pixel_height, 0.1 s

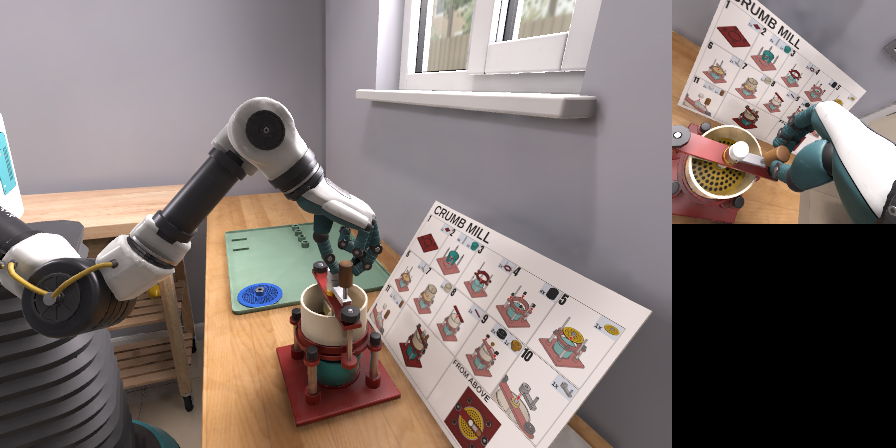R 15 244 469, 1 100 1, 99 -1 15, 15, tips 14 32 124, 24 62 126, 6 62 125, -10 43 56, -22 42 50. Base. Camera 490, 0 36 93, 100 -1 0

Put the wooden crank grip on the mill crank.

R344270236500500500485t501509497i499495498m500495498r500500500l501499500 B500500500
